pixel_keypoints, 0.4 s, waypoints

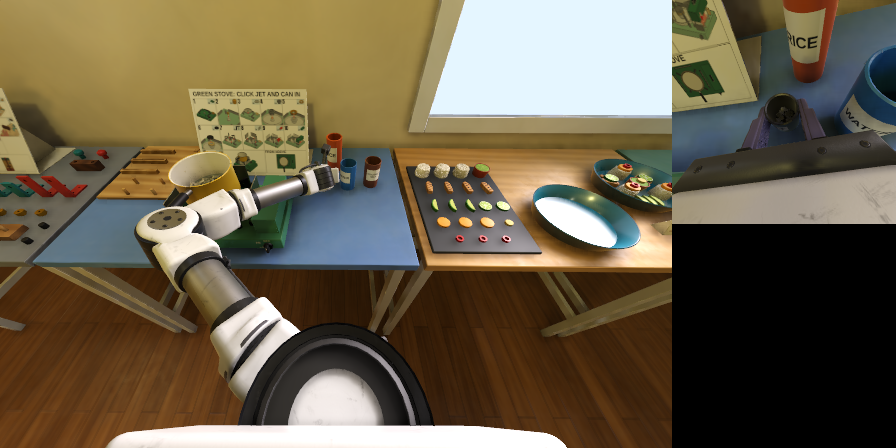R -52 -183 832, -5 -26 97, 100 -6 4, 38. Base. Head 0 50. Camera 566, 0 -64 -77

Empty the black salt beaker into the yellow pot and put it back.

R470399369465403390479400389 B500500500
